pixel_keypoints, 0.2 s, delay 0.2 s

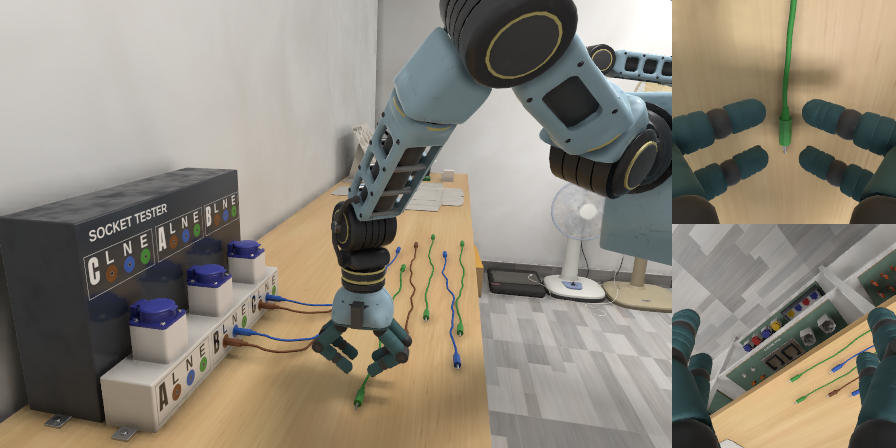R 558 -140 1111, 0 97 26, -81 15 -57, 112, tips 19 -66 131, 19 66 131, -19 66 131, -19 -66 131. L 38 212 698, 1 96 27, 97 6 -23, 20, tips 19 18 109, 19 -18 109, -19 -18 109, -19 18 109. Base. Camera 416, 0 -97 -26

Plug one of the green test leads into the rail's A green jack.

R748327500755404500726411500 L527643514537758515515752512t500499500i500502499m500502499r500498499
